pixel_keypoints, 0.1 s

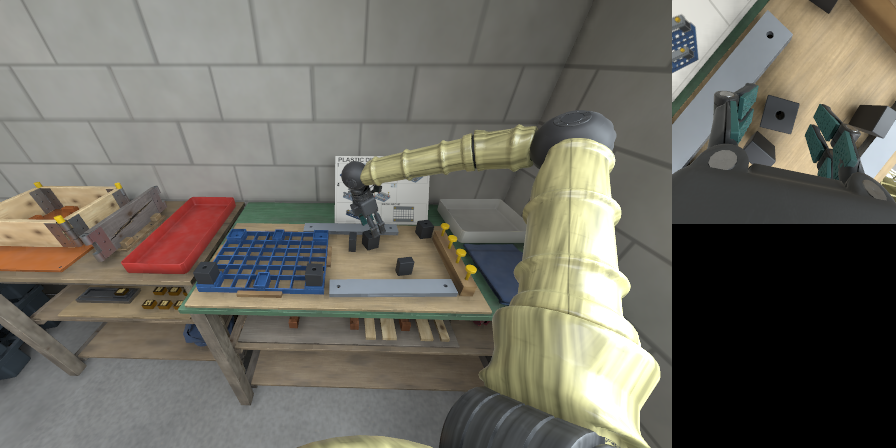R 137 6 902, 34 68 65, 39 53 -76, 74. Base. Head -31 35. Camera 628, 0 -82 -57

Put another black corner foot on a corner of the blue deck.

R526471510 B500500500 E501500
